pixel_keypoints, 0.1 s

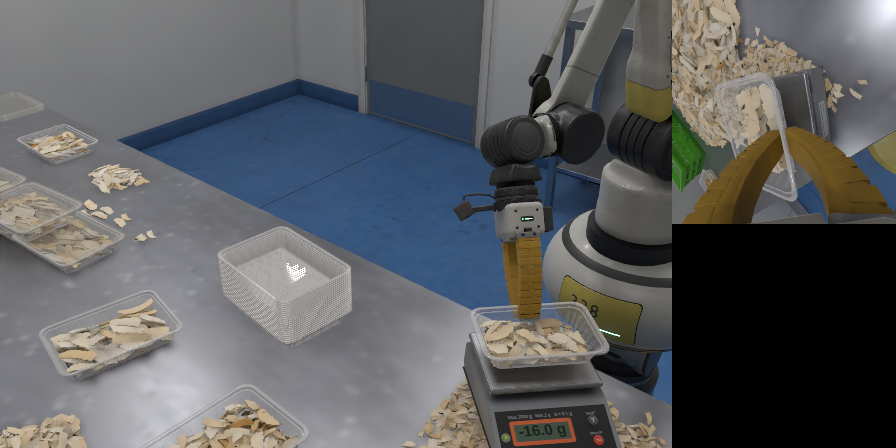R 279 138 1024, 7 100 -7, -2 7 100, 0. Camera 762, -4 -87 -49

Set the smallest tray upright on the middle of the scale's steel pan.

R681519502690641500685640504
